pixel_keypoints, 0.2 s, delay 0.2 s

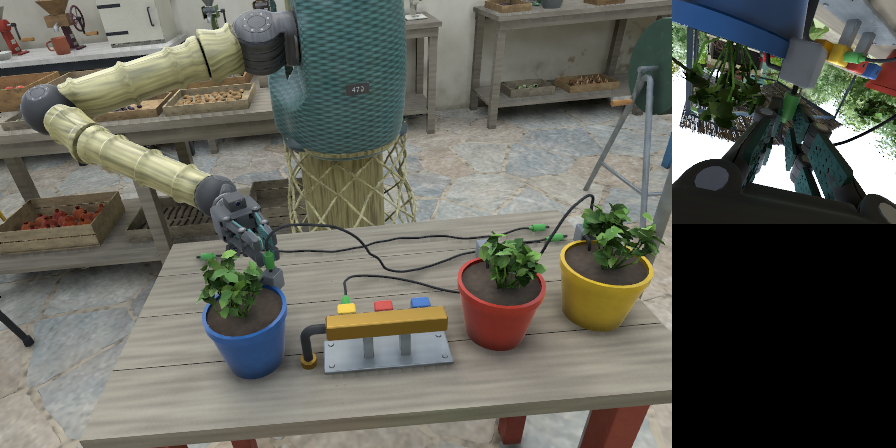R -121 37 755, 53 40 -75, 84 -33 42, 14. Camera 588, -8 -85 -52

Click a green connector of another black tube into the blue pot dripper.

R401494503422539508432533500
